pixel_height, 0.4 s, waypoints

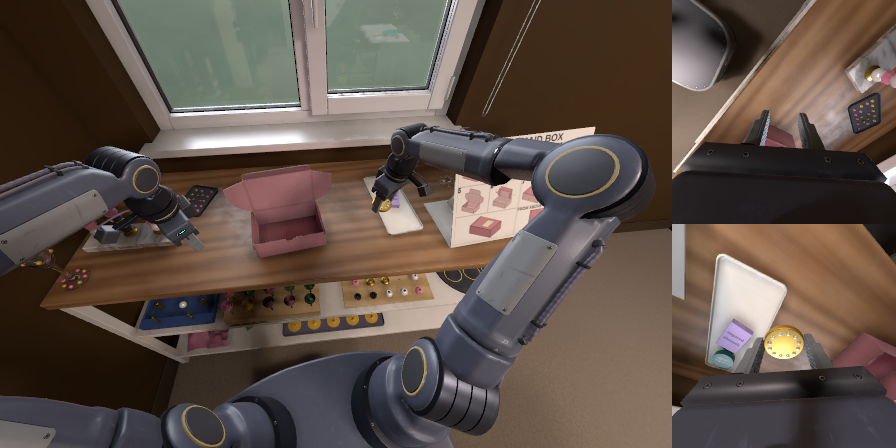R 140 522 517, -12 98 13, -72 1 -69, 57. L -332 461 340, -4 98 17, -71 -15 69, 41. Base. Head -14 50. Camera 622, 0 77 64, 100 0 0

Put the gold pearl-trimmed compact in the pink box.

R334206111505534504498 L191238162 B500500500
